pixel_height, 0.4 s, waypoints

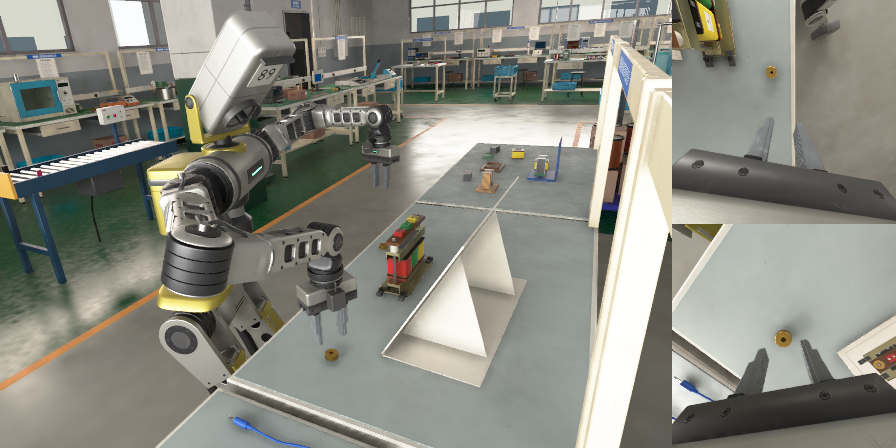R -45 548 776, 0 100 0, 85 0 53, 46. L 116 419 1365, 0 100 0, -73 0 69, 29. Base. Camera 612, -2 37 93, 100 6 0

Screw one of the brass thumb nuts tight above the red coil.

R330349023500500500500 L380183192
